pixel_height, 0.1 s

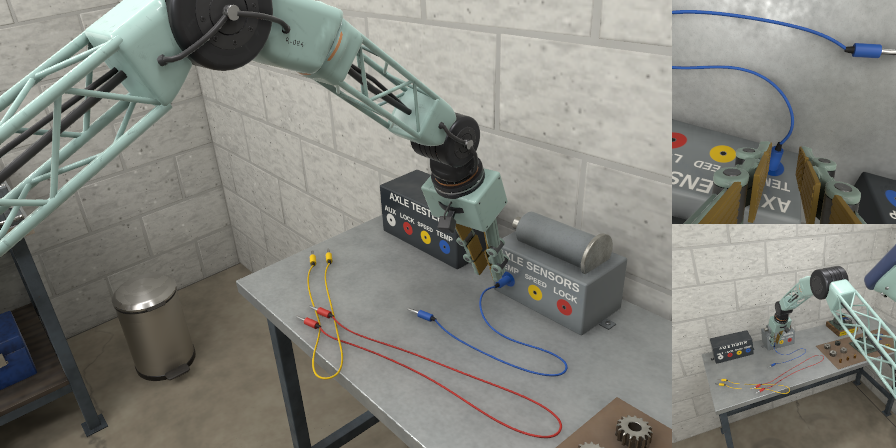R 229 679 1024, 27 93 25, -70 1 72, 30. Base. Camera 786, -5 47 88, 99 11 0

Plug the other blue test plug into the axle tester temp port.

R479266105500475501500 B500500500
